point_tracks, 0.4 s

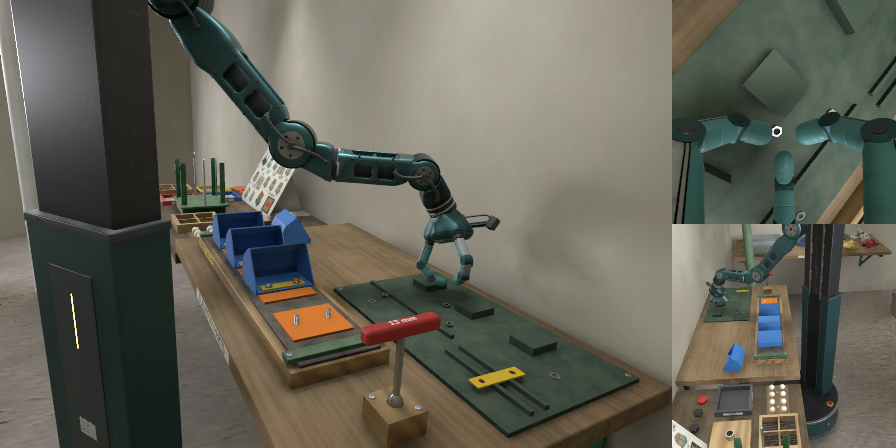R 241 126 879, 7 98 -17, -74 -7 -67, 24, tips 0 -21 136, 18 10 137, -18 10 137. Base. Camera 1242, 4 -97 -26
0: (446.4, 226.7, 0.899)
1: (458.8, 284.1, 0.894)
2: (446.8, 284.8, 0.864)
3: (0.000, -0.021, 0.136)
4: (0.018, 0.010, 0.137)
5: (-0.018, 0.010, 0.137)
base: (0.000, 0.000, 0.000)

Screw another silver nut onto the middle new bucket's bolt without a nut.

0: (447.5, 234.5, 0.905)
1: (459.7, 291.8, 0.897)
2: (447.9, 292.2, 0.867)
